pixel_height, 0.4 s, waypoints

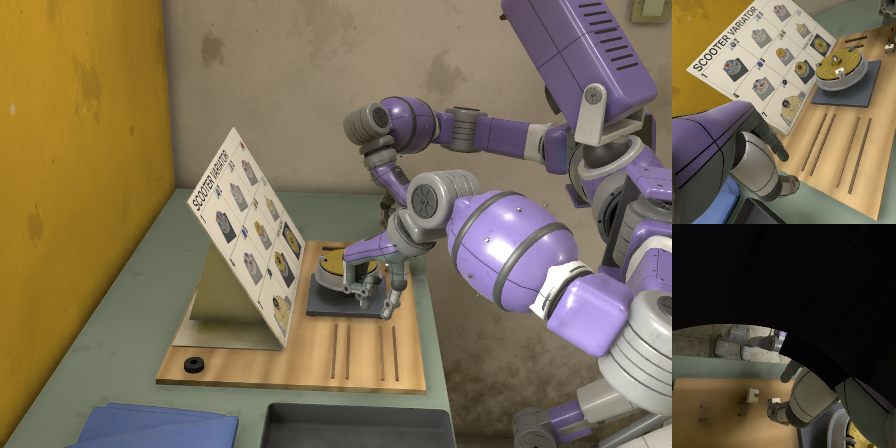R 131 576 1265, -15 99 -3, 81 11 -57, 17, tips 15 25 125, 15 69 126, 6 44 74, -10 41 66. L 67 507 873, 0 100 0, 75 0 -66, 11, tips 15 -28 124, 15 -65 125, 7 -43 74, -10 -40 66. Base. Camera 657, 1 40 92, 100 -2 0

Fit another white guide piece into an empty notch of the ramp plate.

R397241059508456505499t500500500i500500500m500500500r500500500 L375305150500500500501t500500500i500500500m500500500r500500500
